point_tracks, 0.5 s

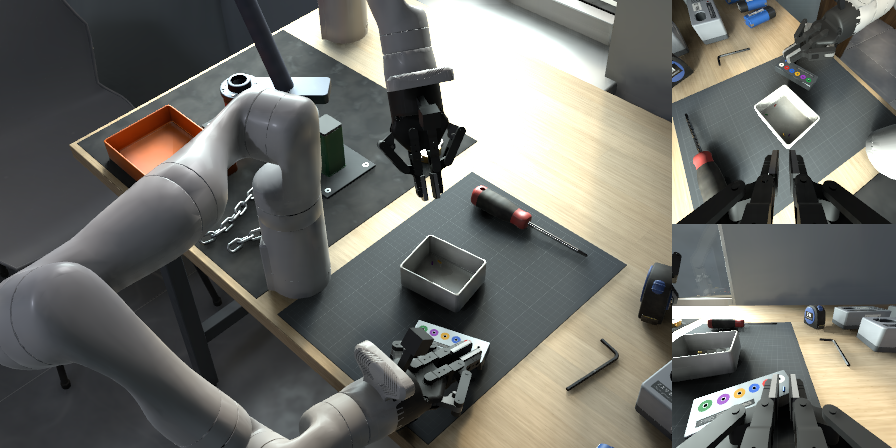R 164 175 1147, 77 -30 56, 62 52 -59, 11. L 134 -61 1270, 18 97 18, -98 19 -8, 11. Camera 981, -8 -70 -71
0: (392.7, 394.6, 1.080)
1: (452.1, 349.8, 1.156)
2: (468.7, 364.0, 1.138)
10: (414.1, 98.8, 1.249)
11: (416.9, 183.1, 1.269)
12: (437.7, 179.1, 1.271)

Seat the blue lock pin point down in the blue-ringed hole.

0: (392.8, 395.7, 1.081)
1: (454.7, 353.0, 1.154)
2: (466.1, 362.7, 1.142)
